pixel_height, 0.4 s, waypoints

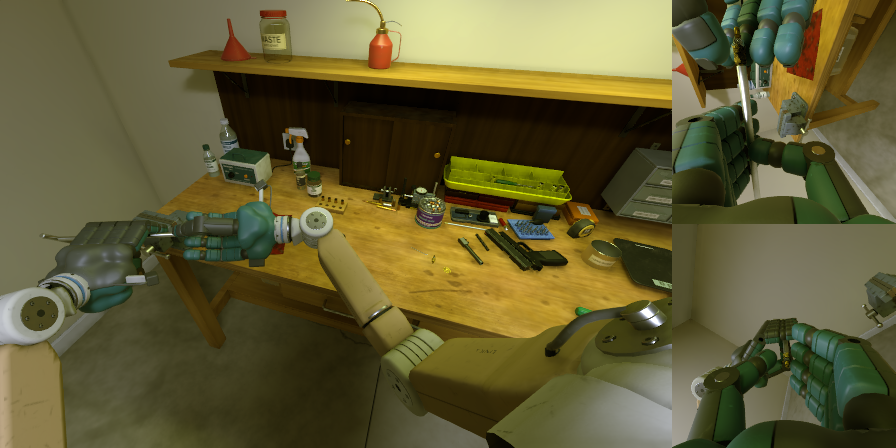R -305 400 440, -100 0 -7, -4 81 58, 20, tips 0 -24 180, 43 21 184, 14 21 184, -14 21 184, -43 21 184. L -425 445 426, -6 46 89, 3 89 -46, 0, tips 0 -29 148, 43 -48 185, 14 -48 185, -14 -48 185, -43 -48 185. Camera 694, 0 65 76, 100 0 0

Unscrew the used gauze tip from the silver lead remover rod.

R191230296402500493500t500500500i500500500m500500500r500501500l500500500 L141252249t500495497i500511499m500511499r500511499l500511499
